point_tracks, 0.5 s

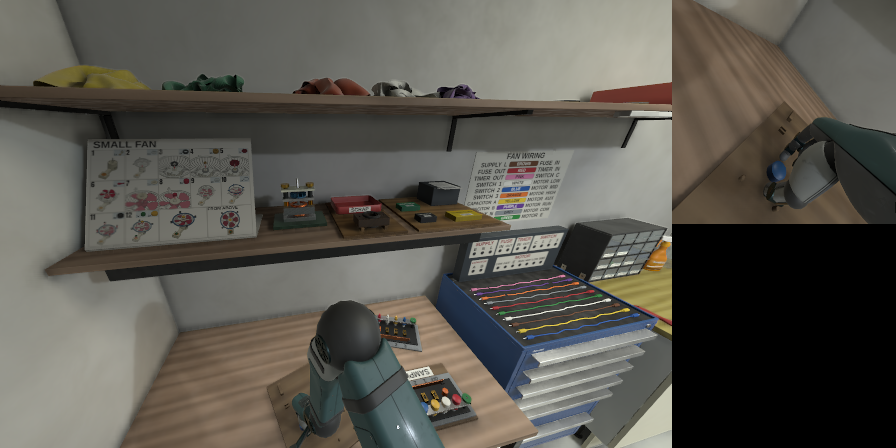R -102 621 704, 0 92 39, -56 -32 76, 22, tips 15 21 124, 15 73 125, 6 43 74. Base. Camera 872, 0 -92 -39
0: (299.9, 398.3, 0.657)
1: (305.3, 428.9, 0.687)
2: (299.2, 415.4, 0.720)
3: (0.015, 0.021, 0.124)
4: (0.015, 0.073, 0.125)
5: (0.006, 0.043, 0.074)
base: (0.000, 0.000, 0.000)

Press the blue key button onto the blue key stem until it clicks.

0: (300.0, 398.2, 0.657)
1: (304.7, 427.4, 0.691)
2: (299.8, 416.7, 0.716)
3: (0.015, 0.026, 0.124)
4: (0.015, 0.068, 0.125)
